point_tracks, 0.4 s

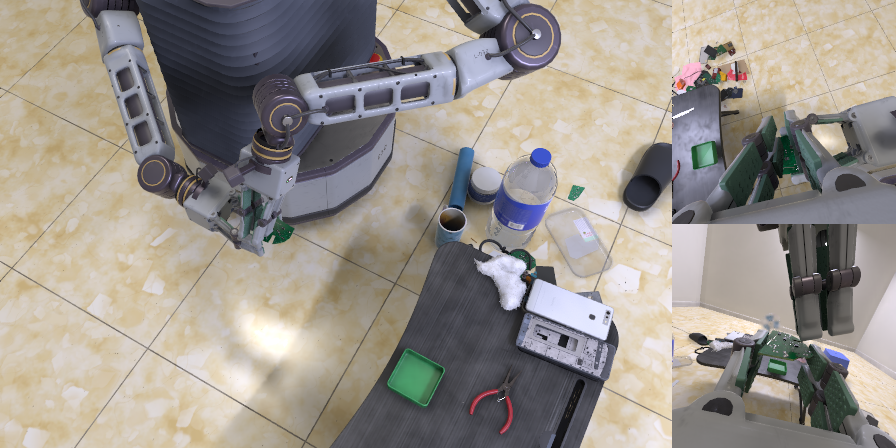R -130 12 1162, 86 44 -28, -52 74 -43, 51. L -135 4 1100, -22 78 58, -86 -44 26, 14. Camera 1500, -2 -50 -86
0: (209.1, 201.3, 1.195)
1: (273.7, 215.4, 1.177)
2: (251.6, 244.7, 1.146)
10: (267.3, 166.4, 1.030)
11: (247.5, 221.0, 1.104)
12: (264.0, 229.8, 1.095)

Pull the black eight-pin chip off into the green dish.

0: (209.1, 201.3, 1.195)
1: (272.3, 217.3, 1.175)
2: (253.2, 242.6, 1.149)
10: (266.7, 167.7, 1.034)
11: (246.8, 221.6, 1.108)
12: (263.4, 230.4, 1.100)
